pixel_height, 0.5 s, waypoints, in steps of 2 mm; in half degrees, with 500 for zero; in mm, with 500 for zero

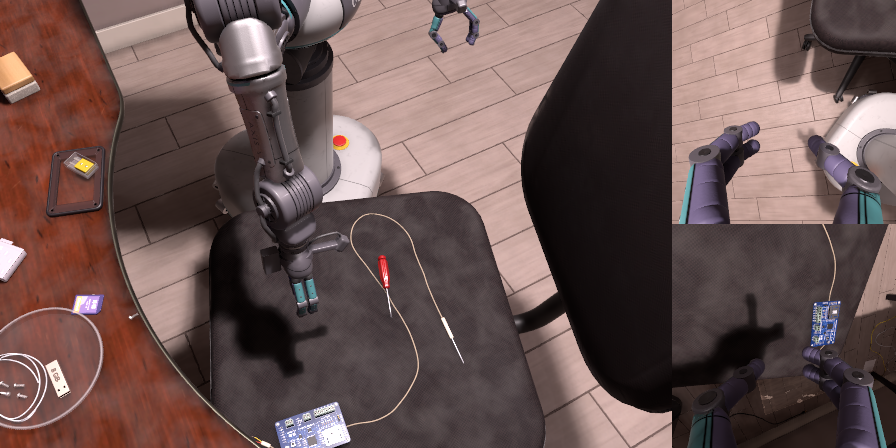R -48 706 327, 5 95 -32, 36 -31 -88, 27, tips 0 -20 96, 8 18 97, -8 18 97. L 209 675 799, 30 91 -29, -95 25 -20, 35, tips 0 23 96, 8 -23 97, -8 -23 97. Camera 1344, 0 85 53, 100 0 0

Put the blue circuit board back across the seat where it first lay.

R298289323499505495501t500500500i500500500m500500500 L456041335500500500499t500500500i500501500m500501500
